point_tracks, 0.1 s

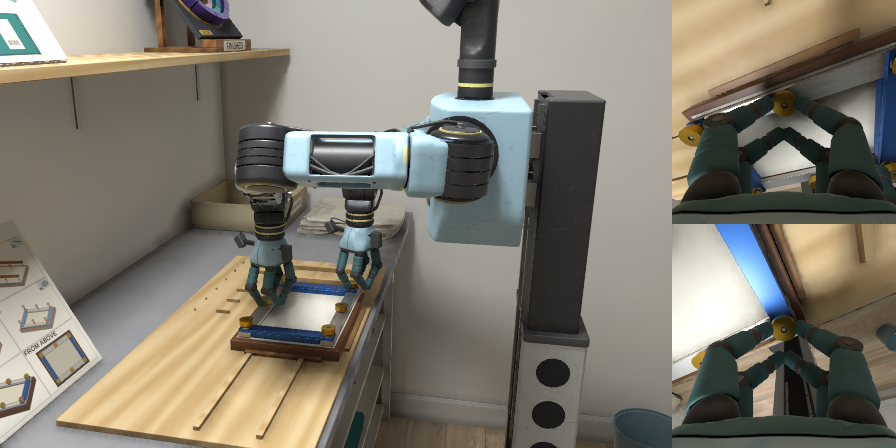R 50 128 1366, 0 96 28, 62 -22 75, 18, tips 17 -17 130, 19 17 131, -19 6 127, -19 -5 127. L -130 154 1294, 1 96 28, 55 -24 80, 18, tips 20 17 130, 19 -17 130, -19 -5 126, -19 5 127. Base. Camera 1403, 0 -96 -29
0: (358.8, 229.1, 1.332)
1: (353.0, 284.8, 1.352)
2: (363.5, 279.5, 1.381)
3: (0.017, -0.017, 0.130)
4: (0.019, 0.017, 0.131)
5: (-0.019, 0.006, 0.127)
6: (-0.019, -0.005, 0.127)
10: (269.7, 242.3, 1.260)
11: (277.6, 294.9, 1.309)
12: (265.7, 301.1, 1.279)
13: (0.020, 0.017, 0.130)
14: (0.019, -0.017, 0.130)
15: (-0.019, -0.005, 0.126)
16: (-0.019, 0.005, 0.127)
base: (0.000, 0.000, 0.000)

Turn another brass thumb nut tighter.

0: (358.7, 229.1, 1.331)
1: (354.8, 283.7, 1.356)
2: (361.6, 280.6, 1.373)
3: (0.018, 0.006, 0.120)
4: (0.019, -0.016, 0.112)
5: (-0.019, -0.016, 0.113)
6: (-0.019, 0.017, 0.113)
10: (269.4, 242.5, 1.259)
11: (275.3, 296.4, 1.302)
12: (267.6, 300.1, 1.284)
13: (0.019, -0.005, 0.120)
14: (0.019, 0.015, 0.112)
15: (-0.019, 0.014, 0.114)
16: (-0.019, -0.015, 0.114)
